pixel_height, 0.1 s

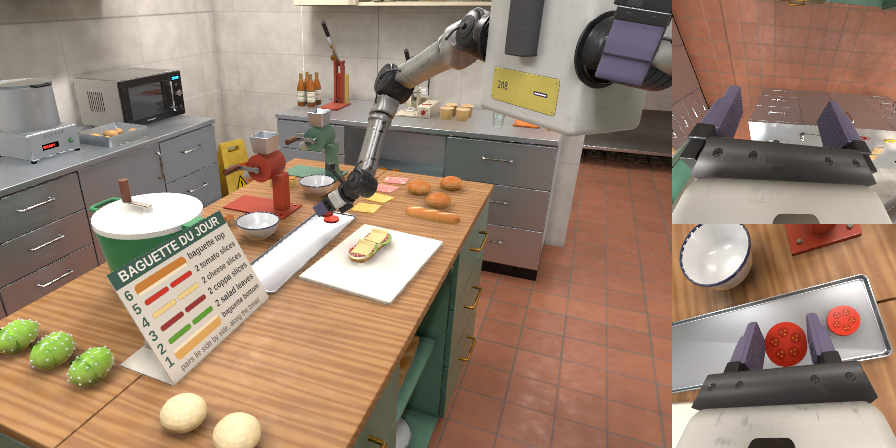R -48 637 1541, -69 60 40, 50 0 87, 52. L 284 69 523, -15 99 4, 53 5 85, 94. Base. Camera 732, 0 41 91, 100 1 0

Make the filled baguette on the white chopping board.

R331210100500500500499 L627063663500500500500
